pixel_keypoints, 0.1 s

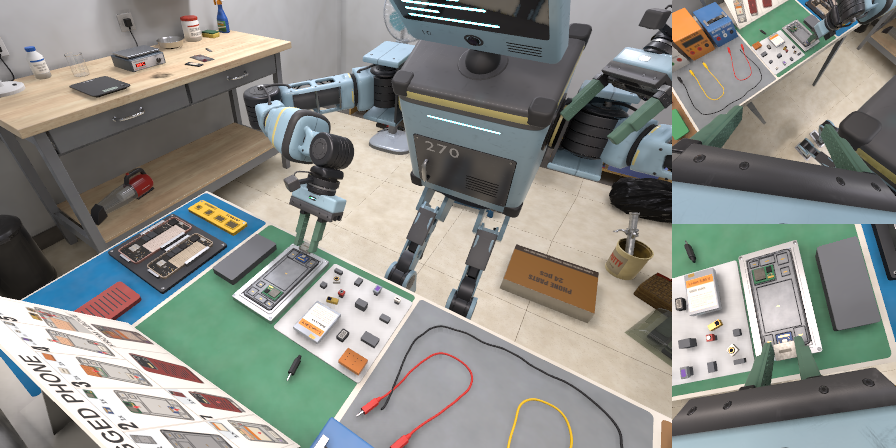R -66 43 812, -28 93 26, -82 -37 44, 29. L 430 -170 616, -61 69 38, -10 -55 83, 110. Base. Camera 1452, 0 -77 -64

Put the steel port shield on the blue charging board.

R483453496475535498461524494 L820256500
